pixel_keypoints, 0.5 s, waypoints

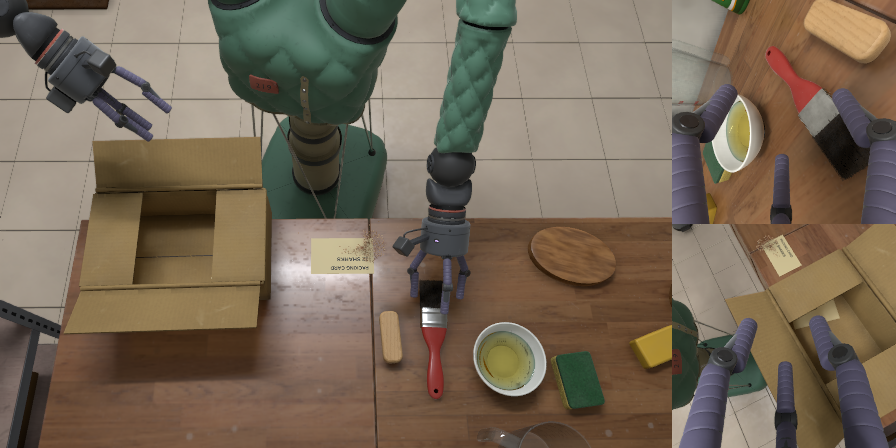R -293 -163 837, 67 52 53, -7 75 -66, 50. L 186 136 950, -4 97 23, -86 -15 49, 84. Camera 1019, 1 -38 -93

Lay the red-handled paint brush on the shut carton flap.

R246269500322326500309367500 L604557543574639540627658541
